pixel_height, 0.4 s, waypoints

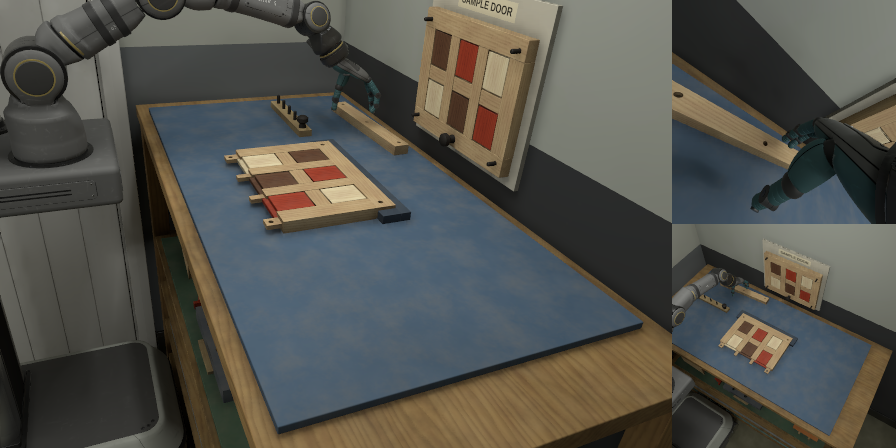R 65 405 1262, -1 100 -1, 100 1 9, 75, tips 12 -4 105, 18 83 106, 4 83 105. Base. Camera 482, 3 49 87, 100 -6 0

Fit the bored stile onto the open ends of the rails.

R364112057502459500501t500499500i500500500m500500500 B500500500
